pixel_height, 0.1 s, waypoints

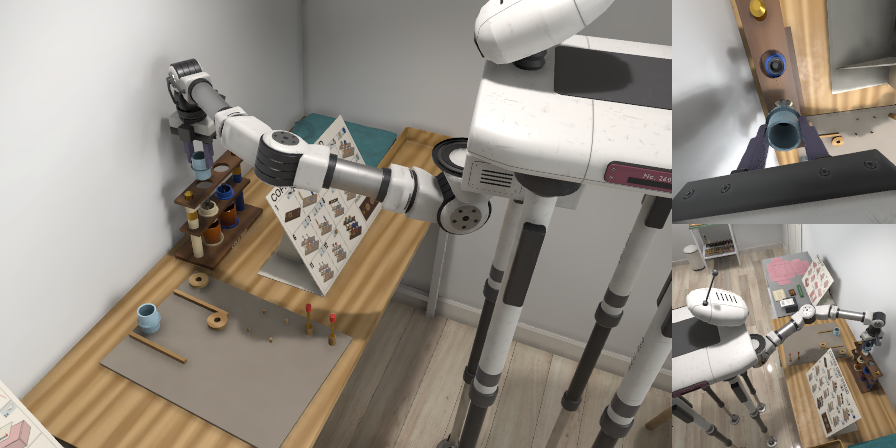R -319 850 1265, 1 100 1, 92 0 -39, 40. Base. Camera 1126, 1 64 77, 100 -1 0

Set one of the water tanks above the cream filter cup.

R202171243500500500495 B500500500
